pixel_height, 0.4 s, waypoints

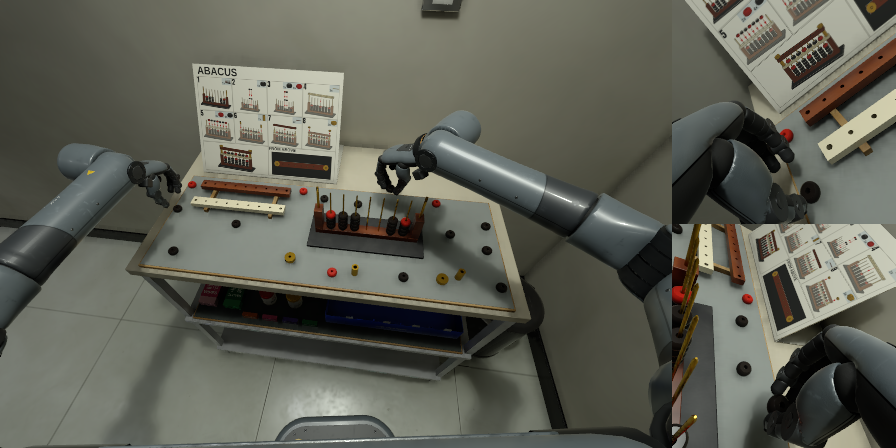R 136 524 530, 1 100 1, -70 0 71, 16, tips 17 28 124, 25 61 124, 6 61 125, -13 42 61. L -437 564 535, 0 100 1, -12 1 -99, 34, tips 17 -22 124, 26 -72 124, 6 -72 124, -13 -40 67. Camera 635, 0 79 62, 100 0 0

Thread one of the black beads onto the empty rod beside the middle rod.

R390179149499534501485t500506499i500498500m500498499r500500500 L168194070500500500501t500500500i500499500m500500500r500500500
